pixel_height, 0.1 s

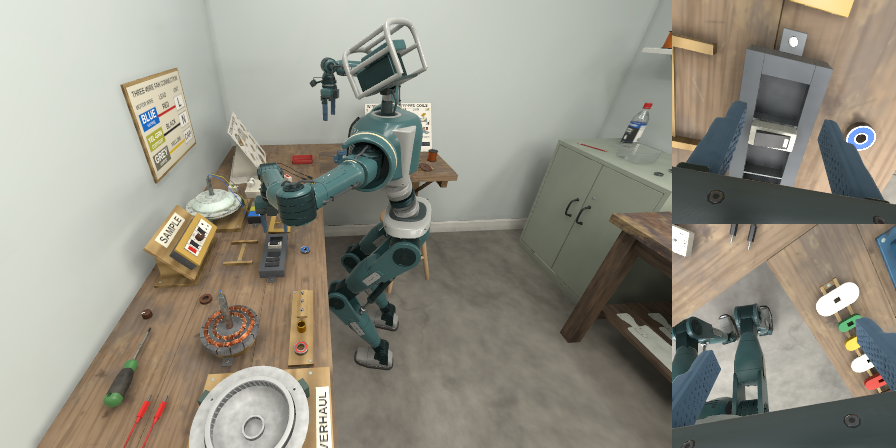R -32 355 1499, 0 100 0, 28 0 96, 110. L -212 595 892, -1 100 0, 100 1 7, 59. Base. Camera 675, 0 54 84, 100 0 0

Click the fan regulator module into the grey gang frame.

R328114320 L278219083500500500500 B500500500
